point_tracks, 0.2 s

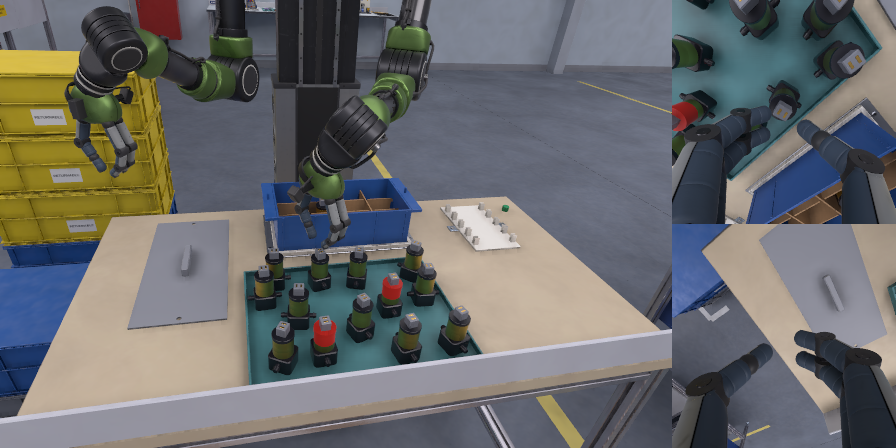R -426 -110 795, -5 85 52, 96 18 -20, 21, tips 0 -20 146, 12 18 146, -12 18 146. L -29 21 808, -3 87 49, -77 -33 54, 25, tips 0 22 145, 12 -21 147, -12 -21 147. Base. Camera 561, 5 -85 -52
0: (92.7, 100.6, 0.732)
1: (99.3, 162.9, 0.799)
2: (118.0, 166.2, 0.791)
3: (0.000, -0.020, 0.146)
4: (0.012, 0.018, 0.146)
5: (-0.012, 0.018, 0.146)
10: (320.4, 176.0, 0.749)
11: (310.9, 230.1, 0.820)
12: (328.6, 238.2, 0.796)
13: (0.000, 0.022, 0.145)
14: (0.012, -0.021, 0.147)
15: (-0.012, -0.021, 0.147)
base: (0.000, 0.000, 0.000)

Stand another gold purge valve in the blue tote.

0: (93.0, 100.4, 0.733)
1: (99.4, 162.7, 0.799)
2: (118.3, 166.0, 0.791)
3: (0.000, -0.020, 0.145)
4: (0.012, 0.018, 0.147)
5: (-0.012, 0.018, 0.147)
10: (320.4, 175.7, 0.750)
11: (310.8, 229.9, 0.821)
12: (328.7, 238.0, 0.796)
13: (0.000, 0.021, 0.146)
15: (-0.012, -0.020, 0.147)
